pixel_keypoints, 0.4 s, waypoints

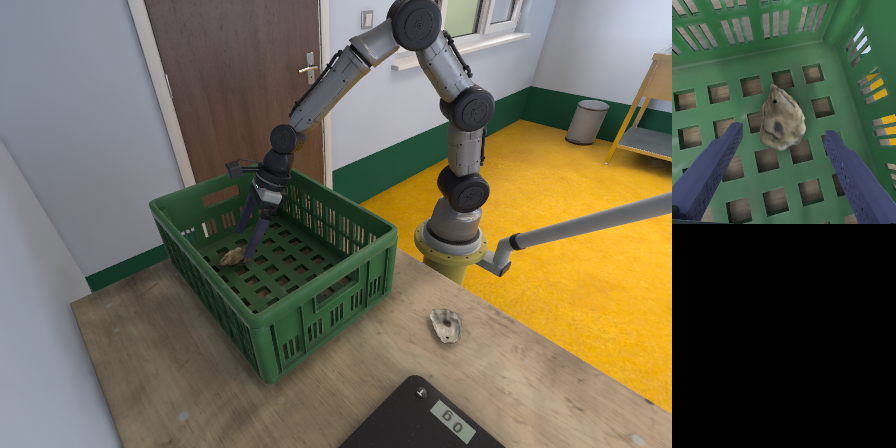R -198 34 754, -44 82 35, -41 -54 74, 80. Camera 536, -1 -81 -59

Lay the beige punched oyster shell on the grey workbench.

R422478522408567522398526520
